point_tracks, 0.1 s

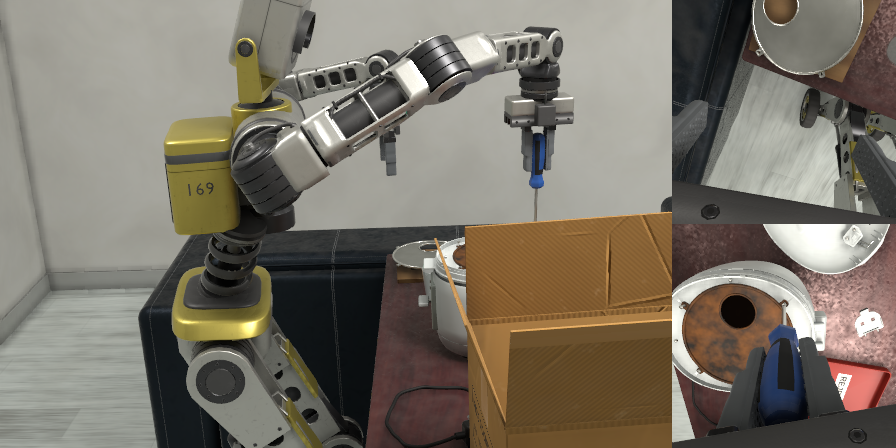R 357 -108 1722, 4 95 32, 99 -7 10, 24. L 113 -134 2094, 7 94 33, 6 33 -94, 110. Base. Camera 817, -7 -94 -33
0: (538.2, 95.6, 1.683)
1: (524.1, 163.1, 1.720)
2: (548.1, 161.5, 1.724)
10: (384.3, 106.7, 2.055)
11: (390.5, 169.5, 2.033)
12: (384.0, 153.3, 2.156)
base: (0.000, 0.000, 0.000)

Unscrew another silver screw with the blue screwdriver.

0: (538.4, 96.2, 1.683)
1: (530.4, 162.9, 1.723)
2: (541.9, 162.8, 1.721)
10: (384.3, 106.7, 2.054)
11: (390.5, 169.5, 2.033)
12: (384.0, 153.3, 2.155)
